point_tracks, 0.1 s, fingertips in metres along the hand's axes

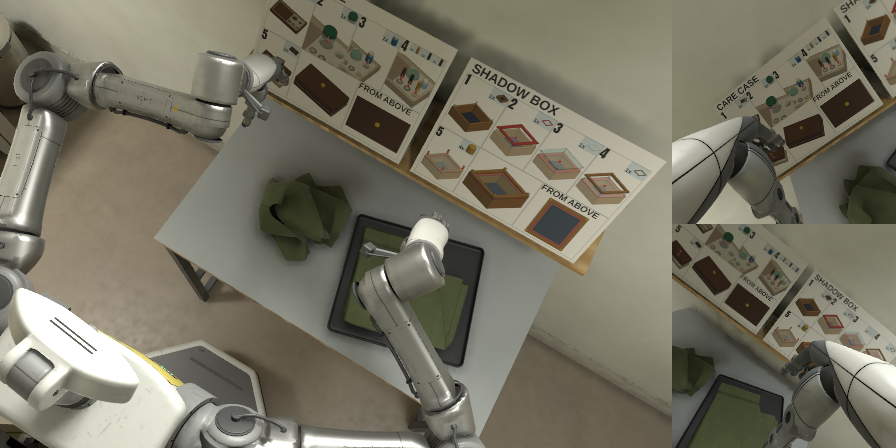R 151 49 1141, -8 34 94, 50 -80 33, 97, tips 9 -5 135, 25 106 137, 7 111 135, -11 111 131. L -142 -250 1167, -8 34 94, -50 80 -33, 104, tips 9 10 133, 25 -112 135, 7 -113 135, -11 -113 131. Base. Camera 2322, 8 -34 -94
0: (425.0, 227.6, 1.029)
1: (397.6, 272.3, 1.122)
2: (424.4, 223.9, 1.161)
3 thumb: (0.009, -0.005, 0.135)
4 index: (0.025, 0.106, 0.137)
5 middle: (0.007, 0.111, 0.135)
6 ring: (-0.011, 0.111, 0.131)
10: (262.6, 64.4, 1.055)
11: (248.1, 122.3, 1.147)
12: (280.8, 77.5, 1.188)
13 thumb: (0.009, 0.010, 0.133)
14 index: (0.025, -0.112, 0.135)
15 middle: (0.007, -0.113, 0.135)
16 ring: (-0.011, -0.113, 0.131)
base: (0.000, 0.000, 0.000)

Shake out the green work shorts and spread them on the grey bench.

0: (410.2, 222.3, 1.061)
1: (384.8, 265.8, 1.155)
2: (411.1, 219.3, 1.193)
3 thumb: (0.009, -0.007, 0.134)
4 index: (0.025, 0.111, 0.135)
6 ring: (-0.011, 0.110, 0.131)
10: (262.7, 64.2, 1.055)
11: (248.1, 122.1, 1.147)
12: (280.9, 77.4, 1.188)
